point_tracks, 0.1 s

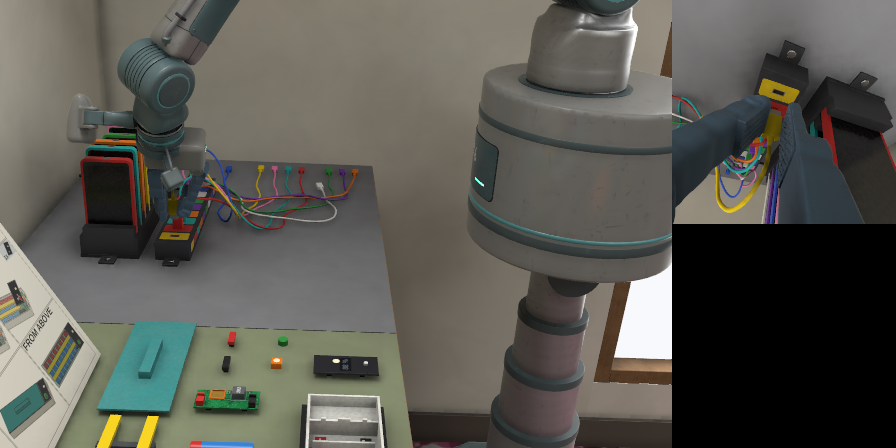R -257 -24 1155, -11 67 74, -99 -3 -11, 14. Base. Camera 539, 4 -91 -40
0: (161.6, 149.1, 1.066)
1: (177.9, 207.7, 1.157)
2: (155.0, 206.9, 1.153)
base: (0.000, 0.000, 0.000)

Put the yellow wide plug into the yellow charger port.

0: (161.7, 155.4, 1.070)
1: (175.8, 213.3, 1.160)
2: (157.2, 212.7, 1.157)
